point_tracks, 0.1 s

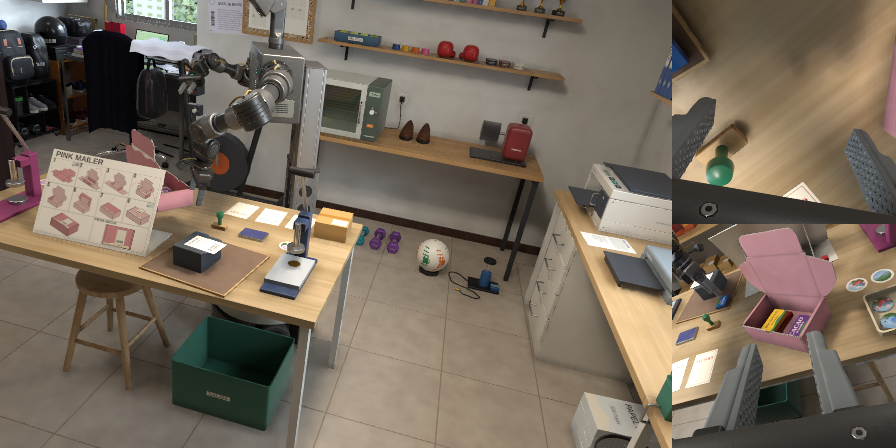R -708 -623 2407, -15 70 -70, -98 -1 19, 34. L -525 -110 1922, -31 80 51, -41 -60 69, 96. Base. Camera 914, 13 -90 -42
0: (192.7, 77.2, 2.491)
1: (189.3, 89.9, 2.402)
2: (178.6, 90.3, 2.412)
10: (200.5, 166.1, 1.861)
11: (191.3, 185.1, 1.962)
12: (198.4, 202.4, 1.882)
base: (0.000, 0.000, 0.000)

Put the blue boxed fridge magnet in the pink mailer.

0: (192.6, 77.2, 2.491)
1: (189.2, 89.9, 2.402)
2: (178.6, 90.3, 2.412)
10: (201.4, 171.0, 1.821)
11: (197.2, 191.4, 1.928)
12: (193.7, 207.5, 1.832)
